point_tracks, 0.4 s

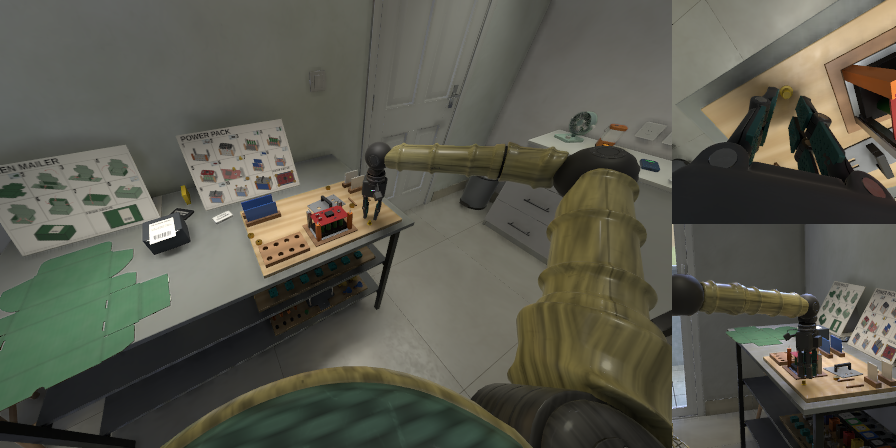R 137 -47 871, 0 74 67, -96 -18 21, 26. Camera 618, 0 -74 -67
0: (373.6, 184.7, 0.791)
1: (376.1, 212.1, 0.867)
2: (364.3, 210.0, 0.876)

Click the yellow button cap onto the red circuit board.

0: (373.4, 187.3, 0.797)
1: (375.8, 214.2, 0.873)
2: (364.2, 212.2, 0.883)
